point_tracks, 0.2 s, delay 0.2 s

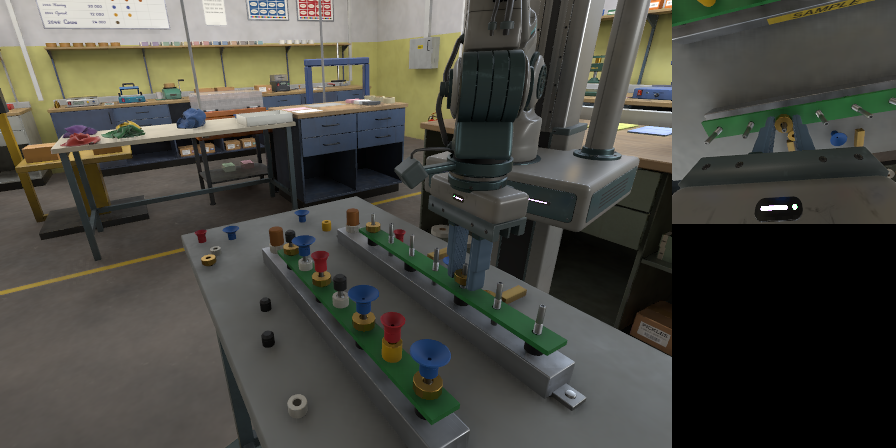R 166 63 474, 4 92 40, -40 -35 85, 25. Base. Camera 326, -4 -92 -40
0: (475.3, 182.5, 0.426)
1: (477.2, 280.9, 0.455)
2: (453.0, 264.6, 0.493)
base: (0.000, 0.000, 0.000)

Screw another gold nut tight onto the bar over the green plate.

0: (474.4, 186.5, 0.428)
1: (465.1, 284.1, 0.458)
2: (463.0, 267.9, 0.494)
